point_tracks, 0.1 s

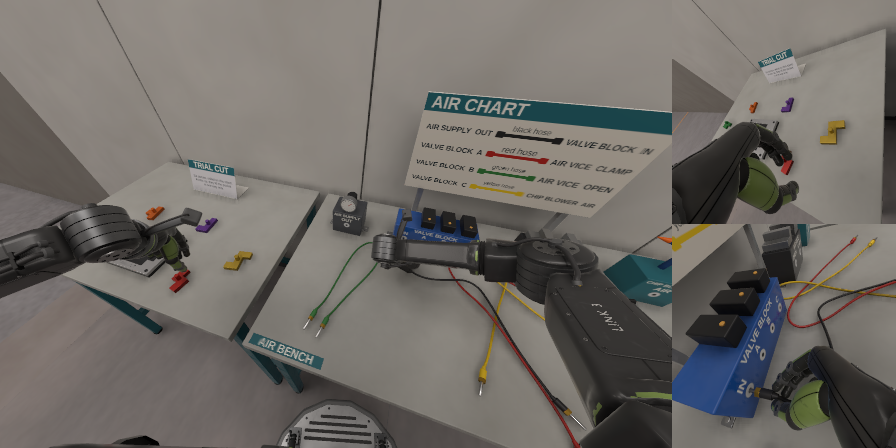R 224 84 743, 1 -4 100, 91 42 1, 7, tips 15 34 124, 24 56 126, 6 55 125, -10 41 66, -21 39 59. L -356 84 517, 0 72 70, 46 62 -64, 27, tips 15 -26 124, 23 -68 125, 6 -68 125, -10 -40 66, -21 -39 60. Base. Camera 629, 0 -71 -70
0: (415.1, 254.9, 0.623)
1: (398.8, 246.5, 0.743)
2: (406.0, 249.9, 0.743)
3: (0.015, 0.034, 0.124)
4: (0.024, 0.056, 0.126)
5: (0.006, 0.055, 0.125)
6: (-0.010, 0.041, 0.066)
7: (-0.021, 0.039, 0.059)
10: (151.3, 221.8, 0.434)
11: (181.3, 266.8, 0.502)
12: (180.8, 251.9, 0.532)
13: (0.015, -0.026, 0.124)
14: (0.023, -0.068, 0.125)
15: (0.006, -0.068, 0.125)
16: (-0.010, -0.040, 0.066)
17: (-0.021, -0.039, 0.060)
base: (0.000, 0.000, 0.000)

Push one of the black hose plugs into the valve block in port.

0: (415.0, 254.4, 0.624)
1: (399.6, 246.5, 0.744)
2: (405.0, 249.0, 0.744)
3: (0.015, 0.039, 0.124)
4: (0.024, 0.056, 0.125)
5: (0.006, 0.050, 0.125)
6: (-0.010, 0.041, 0.065)
10: (151.4, 221.7, 0.434)
11: (181.3, 266.7, 0.503)
12: (180.8, 251.9, 0.533)
13: (0.015, -0.025, 0.124)
